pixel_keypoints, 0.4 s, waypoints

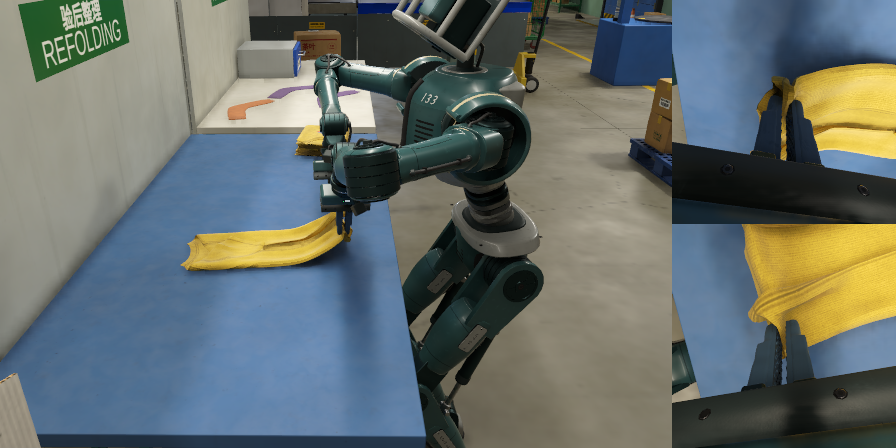R 1 -43 1467, 3 99 14, -100 4 -6, 6. L 17 10 1354, -4 73 68, -99 4 -10, 7. Base. Camera 1477, -1 -90 -43

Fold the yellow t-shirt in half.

R497384486502454486494455486 L507425484501485485509485485 B500500500
